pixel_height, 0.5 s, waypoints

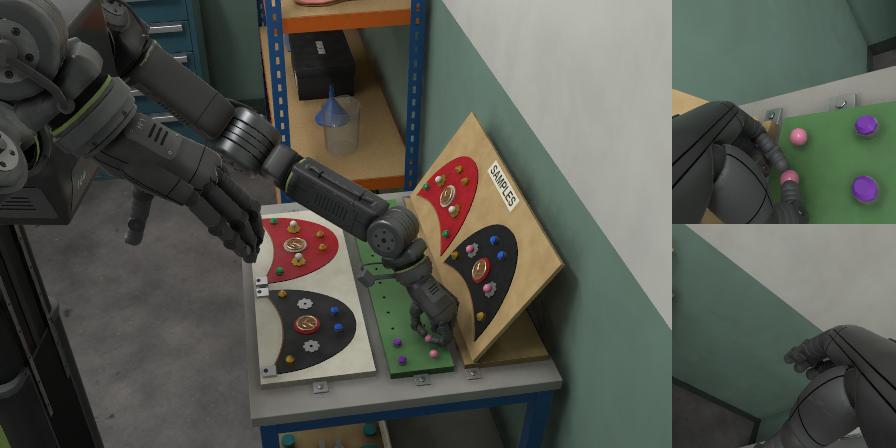R -127 377 489, 0 100 0, 100 0 -5, 81, tips 13 -10 103, 18 89 104, 3 90 105, -11 90 102, -24 88 86. L 139 919 889, 0 100 0, -74 0 67, 4, tips 15 -25 90, 15 -48 92, 6 -37 61, -8 -34 54, -18 -33 49. Base. Camera 923, -1 60 80, 100 2 0

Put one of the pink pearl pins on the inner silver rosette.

R192234546 L430331024500500500496t500497499i500504498m500500497r500499497l500500498 B500500500
